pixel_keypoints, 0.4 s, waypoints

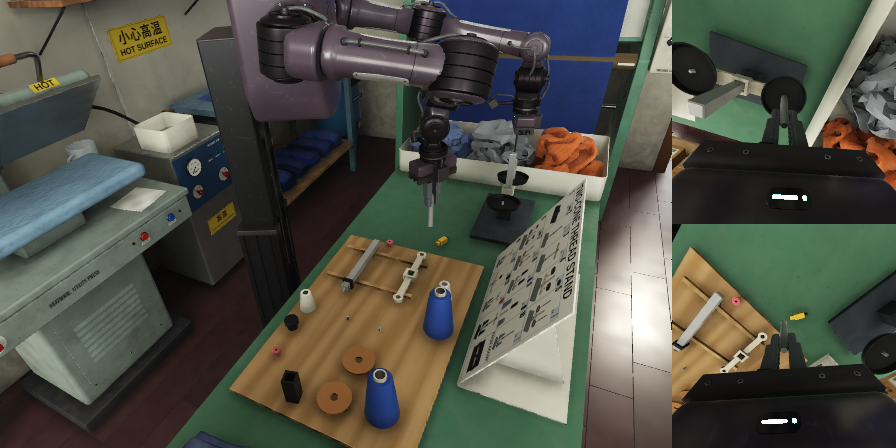R 248 -61 1113, 10 82 57, 90 -31 29, 11. L 521 -202 1228, 6 86 51, 27 -51 82, 11. Base. Camera 756, -9 -82 -57

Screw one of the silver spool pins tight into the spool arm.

R595401500591465501597462499 L686331500682392492676393508 B500500500
